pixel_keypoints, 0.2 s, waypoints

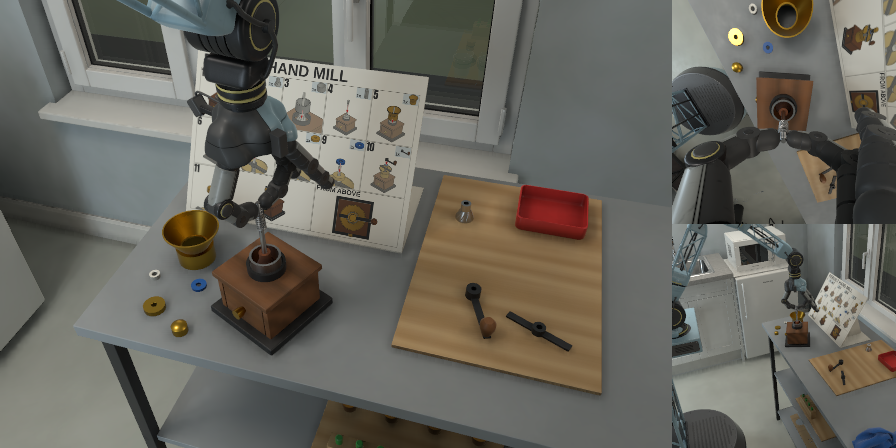R -108 -20 881, 3 75 66, 65 -52 55, 7, tips 0 -17 158, 30 100 174, 0 13 160, -30 108 170. Base. Camera 769, -3 -75 -66

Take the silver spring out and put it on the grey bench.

R409340476415457480426447476t500505498i500500500m500493497r500500500
